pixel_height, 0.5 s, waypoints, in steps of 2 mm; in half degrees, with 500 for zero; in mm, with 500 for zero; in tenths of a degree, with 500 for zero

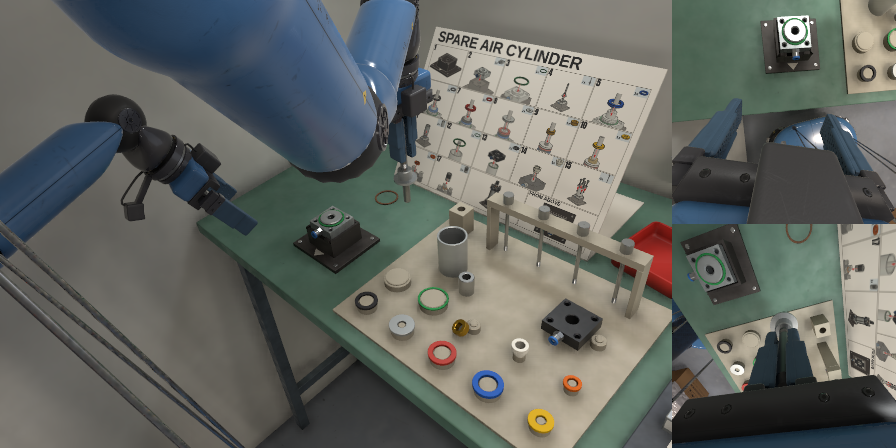R 38 447 736, 0 100 0, 80 0 60, 12. L -236 476 678, 45 86 23, 45 0 -89, 94. Base. Camera 1431, -10 61 78, 99 15 0

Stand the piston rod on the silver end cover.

R320162488500473500495 L234207477 B500500500
